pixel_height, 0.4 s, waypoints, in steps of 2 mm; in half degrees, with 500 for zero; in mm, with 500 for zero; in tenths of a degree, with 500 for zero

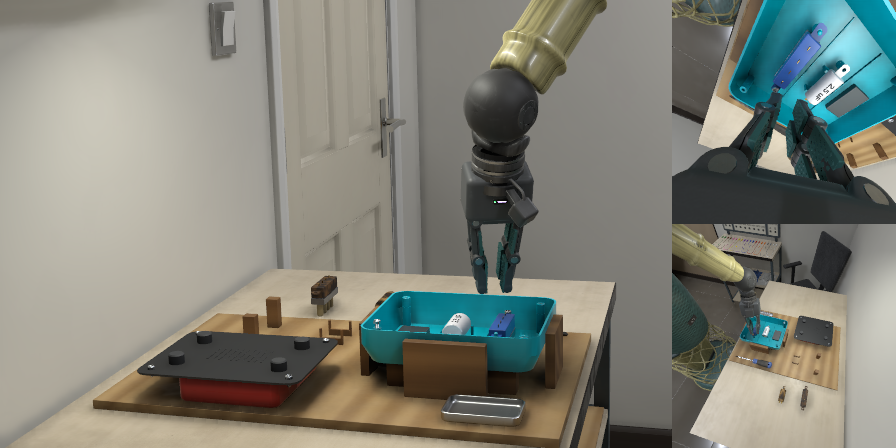R 185 352 1356, -1 95 32, -100 0 -3, 18. Base. Camera 1339, -1 20 98, 100 4 0

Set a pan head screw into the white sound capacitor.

R455275494495408497500 B500500500
